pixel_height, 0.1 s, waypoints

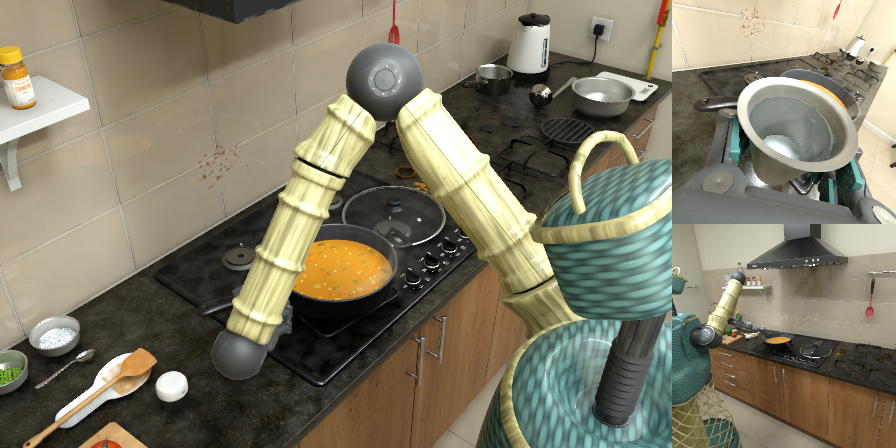R -147 909 975, 8 46 89, 100 0 -9, 70. Base. Camera 1098, -1 58 81, 100 1 0

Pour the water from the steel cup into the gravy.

R281296189504501500490 B500500500
